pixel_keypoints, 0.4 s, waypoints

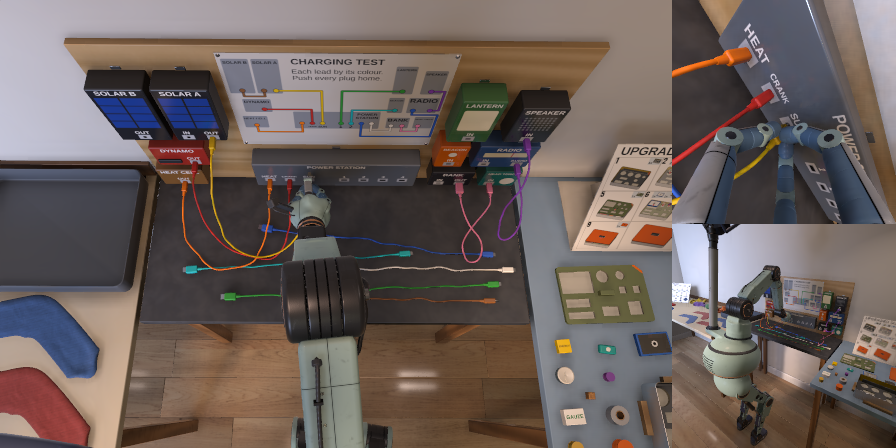R -66 -88 1131, -8 -62 78, 85 -46 -28, 2, tips 0 -12 145, 2 1 140, -9 8 145. Base. Camera 1877, 1 -35 -94

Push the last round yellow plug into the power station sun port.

R472484506469440504474437505t500516491i490495493m518485486 B500500500
